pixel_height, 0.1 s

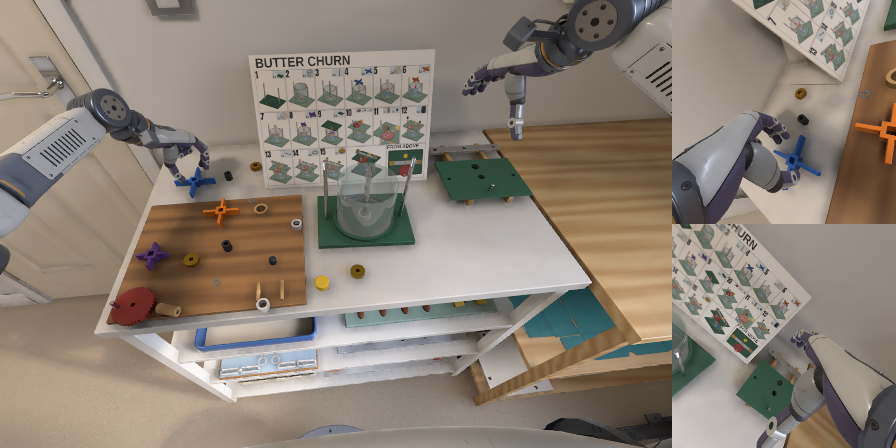R 287 300 510, 0 100 0, -23 0 97, 96, tips 15 -33 110, 21 126 111, 4 126 112, -12 126 109, -30 122 88. L -355 481 567, -1 100 -1, -57 -2 -82, 49, tips 15 -15 124, 24 -79 125, 6 -79 125, -10 -40 66, -22 -39 60. Base. Head -6 51. Camera 532, 0 77 64, 100 0 0

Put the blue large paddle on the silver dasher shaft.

R488115232500500500500i500500500m500501499r500500500l500500500 L189171044501508499500t500500500i500499500r500500500l500500500
